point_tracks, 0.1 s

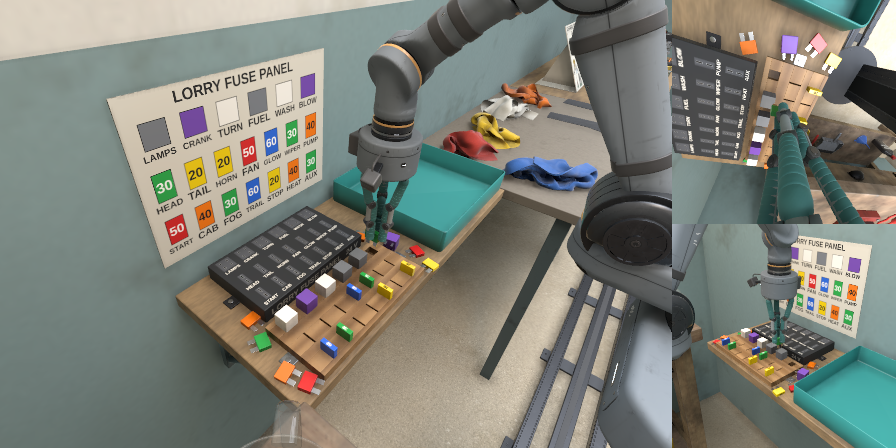R 77 15 699, -5 79 61, 94 -17 30, 11. Base. Camera 542, 3 -79 -61
0: (383.9, 175.7, 0.626)
1: (368.4, 232.7, 0.694)
2: (383.2, 229.8, 0.703)
base: (0.000, 0.000, 0.000)

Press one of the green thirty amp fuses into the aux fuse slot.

0: (364.7, 160.0, 0.656)
1: (352.6, 216.0, 0.724)
2: (365.0, 213.7, 0.732)
